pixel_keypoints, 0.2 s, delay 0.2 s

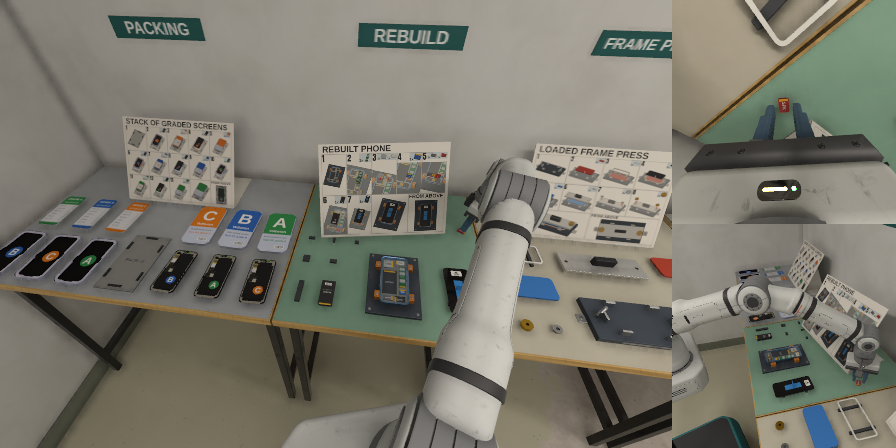R 436 5 1018, -14 64 75, -65 51 -56, 25. Base. Camera 739, 0 -73 -69

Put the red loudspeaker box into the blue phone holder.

R646463501631496501626506501 B500500500
